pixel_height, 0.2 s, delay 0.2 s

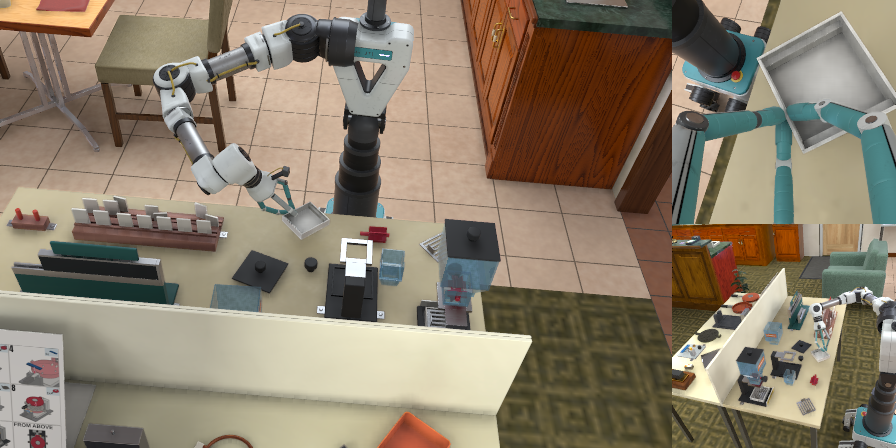R -46 1293 1307, 49 82 28, -22 43 -87, 0, tips 0 -4 198, 7 4 199, -4 2 199. Camera 1357, 4 71 70, 100 -6 0

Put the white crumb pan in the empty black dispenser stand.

R316219086500538501517t500513494i479488490m520488490
